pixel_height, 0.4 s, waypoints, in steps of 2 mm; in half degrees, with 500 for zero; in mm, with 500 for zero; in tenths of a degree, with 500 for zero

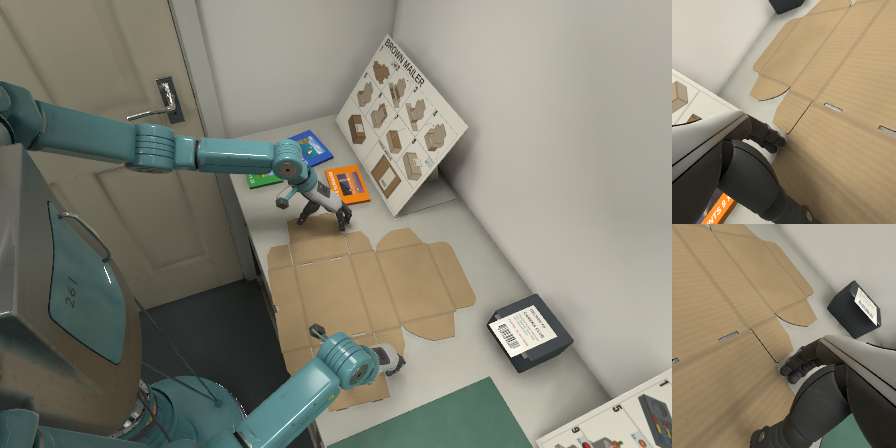R 88 901 307, -13 99 -6, 88 15 45, 71, tips 15 4 124, 21 90 125, 4 90 125. L -16 899 692, -14 99 0, -99 -14 1, 95, tips 15 8 124, 21 -102 125, 4 -102 125. Base. Camera 1781, 2 79 61, 100 -2 0

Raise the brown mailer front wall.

R355379439499491501499t500500500i500499500m500501500 L298228440500491501499t500500500i500500500m500501500 B501500500
